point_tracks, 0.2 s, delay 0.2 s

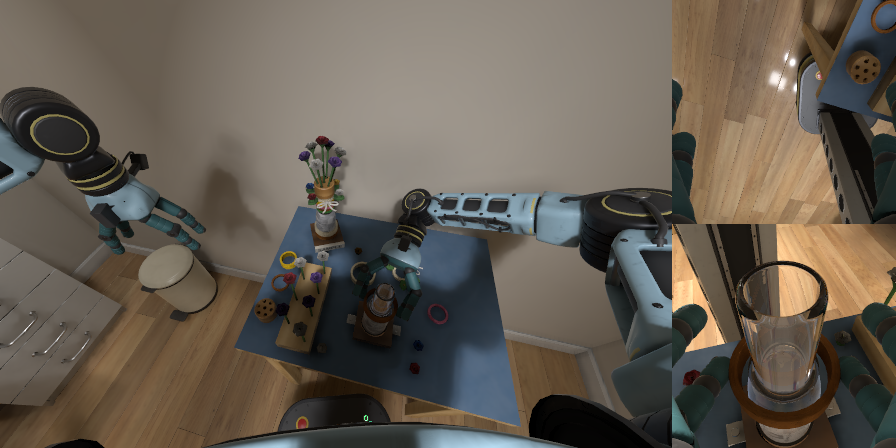R 94 159 506, -43 88 -20, -88 -37 30, 88, tips 19 -51 131, 19 52 131, -19 41 131, -19 -41 132. L -325 26 454, 0 63 78, 100 -6 5, 112, tips 19 66 131, 19 -66 131, -19 -66 131, -19 66 131. Base. Camera 649, 0 -63 -78
0: (402.8, 247.6, 0.530)
1: (406.1, 312.7, 0.490)
2: (356.9, 288.6, 0.522)
3: (0.019, -0.051, 0.131)
4: (0.019, 0.052, 0.131)
5: (-0.019, 0.041, 0.131)
6: (-0.019, -0.041, 0.132)
10: (112.9, 188.9, 0.361)
11: (195.0, 234.8, 0.457)
12: (121.3, 239.2, 0.451)
13: (0.019, 0.066, 0.131)
14: (0.019, -0.066, 0.131)
15: (-0.019, -0.066, 0.131)
16: (-0.019, 0.066, 0.131)
base: (0.000, 0.000, 0.000)

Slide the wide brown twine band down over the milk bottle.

0: (397.3, 262.7, 0.578)
1: (399.8, 323.0, 0.539)
2: (355.2, 300.3, 0.571)
3: (0.019, -0.052, 0.131)
5: (-0.019, 0.028, 0.130)
6: (-0.019, -0.028, 0.131)
